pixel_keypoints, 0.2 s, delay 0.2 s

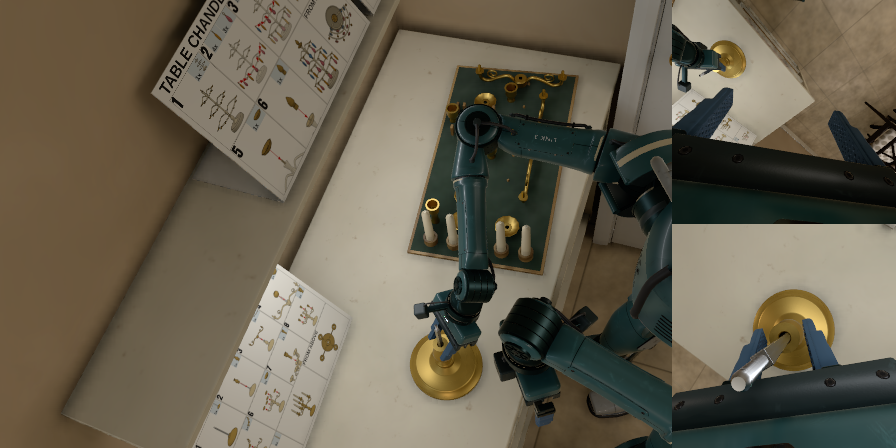R 215 250 1559, -20 65 74, -40 -74 54, 42. L 281 228 1102, 21 48 85, 22 83 -52, 110. Base. Camera 1626, -21 -48 -85

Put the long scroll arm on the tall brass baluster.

R625615481 L691690500 B500500500
